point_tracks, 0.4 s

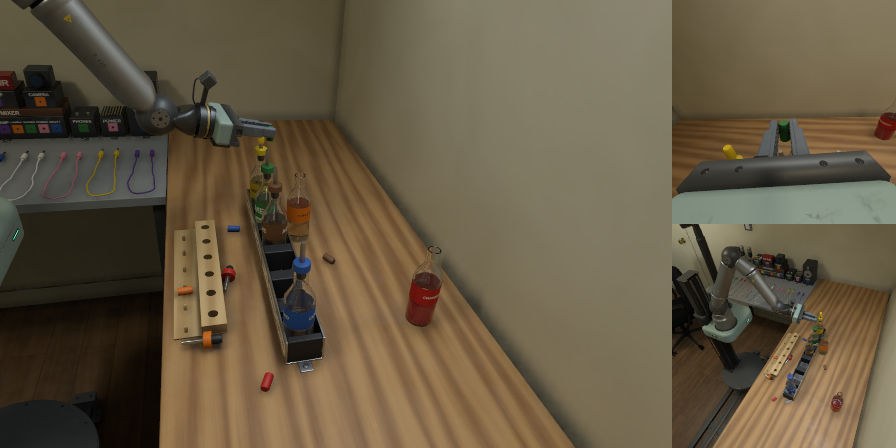R -146 -200 1004, 86 3 51, 41 55 -73, 15. Base. Camera 655, 9 -84 -53
0: (210.6, 121.4, 0.943)
1: (264.0, 125.8, 1.017)
2: (269.1, 132.4, 0.991)
base: (0.000, 0.000, 0.000)

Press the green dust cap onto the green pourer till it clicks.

0: (210.1, 130.6, 0.961)
1: (263.6, 133.1, 1.030)
2: (266.7, 136.6, 1.015)
